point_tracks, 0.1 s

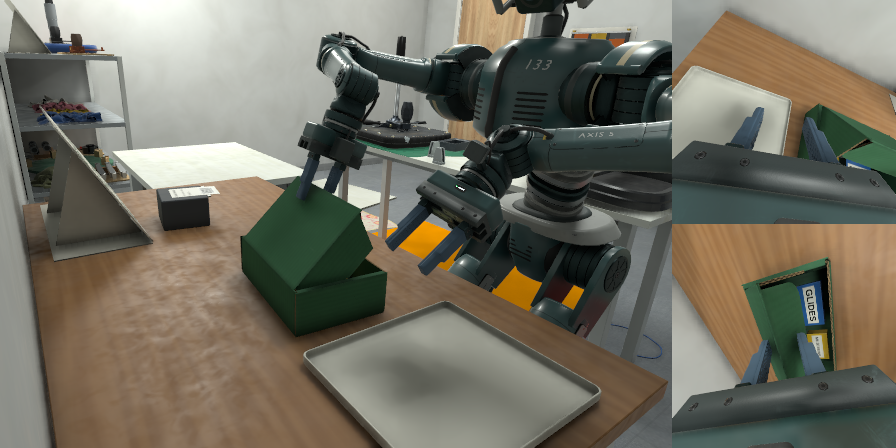R -41 -50 820, -37 92 13, 80 24 56, 37. L 101 38 614, -72 68 -15, -57 -45 69, 55. Base. Camera 399, 3 -94 -34
0: (337.2, 132.4, 0.804)
1: (299.3, 190.8, 0.804)
2: (325.3, 199.4, 0.836)
10: (469.4, 192.0, 0.632)
11: (391.4, 238.1, 0.640)
12: (429.5, 265.5, 0.588)
base: (0.000, 0.000, 0.000)

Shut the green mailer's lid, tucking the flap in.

0: (348.5, 146.4, 0.825)
1: (303.4, 197.7, 0.813)
2: (331.6, 211.5, 0.852)
10: (470.5, 183.3, 0.613)
11: (392.6, 235.0, 0.626)
12: (432.6, 263.6, 0.578)
